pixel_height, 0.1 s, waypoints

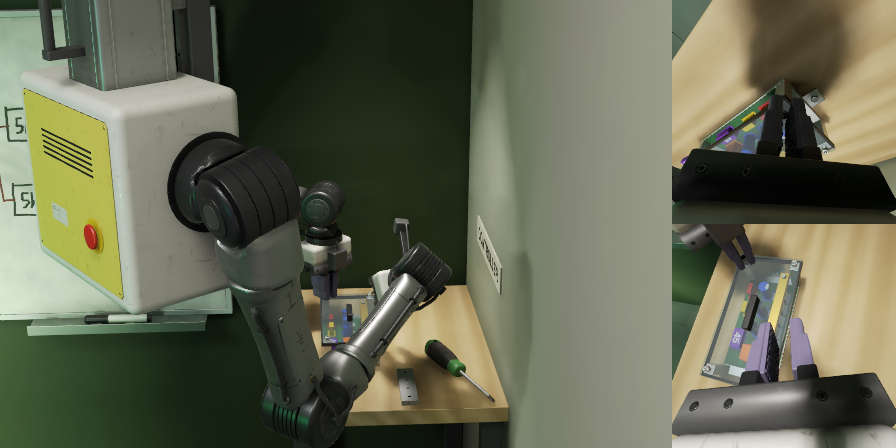R 75 773 1741, -29 56 77, 93 0 36, 15. L -37 818 1870, 0 100 0, 75 0 66, 8. Base. Camera 884, -1 34 94, 100 2 0

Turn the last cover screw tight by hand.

R386294112500500499500 L325290066499602500492 B500500500
